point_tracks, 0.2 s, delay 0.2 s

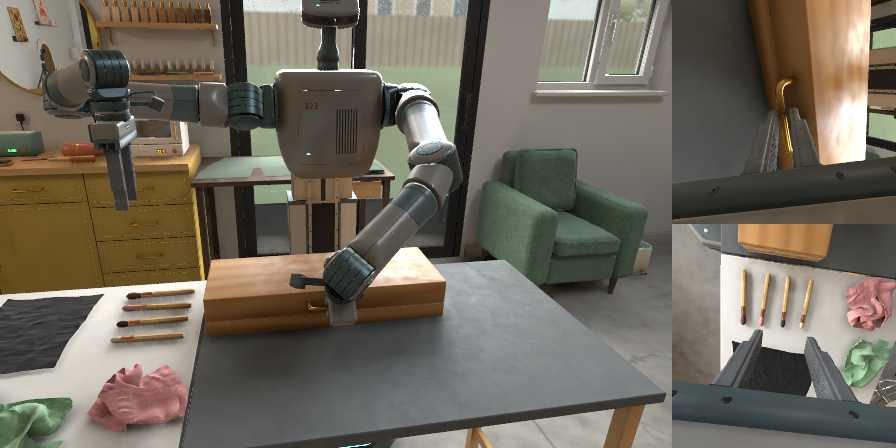R -440 -52 938, -1 93 36, 16 36 -92, 58. L -10 187 993, -12 40 91, -11 -92 39, 16. Base. Camera 600, 1 -93 -36
0: (116.3, 141.5, 0.895)
1: (130.5, 192.9, 0.974)
2: (120.6, 204.4, 0.902)
10: (337.3, 293.5, 0.884)
11: (329.6, 299.3, 1.000)
12: (331.3, 315.2, 0.986)
base: (0.000, 0.000, 0.000)

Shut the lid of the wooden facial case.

0: (116.2, 141.6, 0.895)
1: (130.4, 193.0, 0.974)
2: (120.5, 204.6, 0.902)
10: (339.3, 285.3, 0.854)
11: (331.2, 292.3, 0.970)
12: (333.0, 308.6, 0.956)
